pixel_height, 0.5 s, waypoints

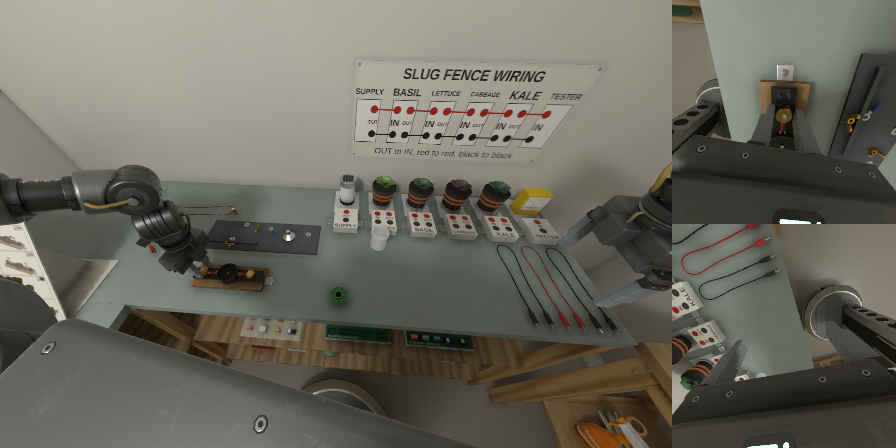R 436 344 202, 0 100 0, -18 0 -98, 110. L -382 567 330, 0 100 1, 25 -1 97, 26. Base. Camera 615, 0 75 66, 100 0 0

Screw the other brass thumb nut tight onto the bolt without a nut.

R585267271 L202268047500397500476 B500500500
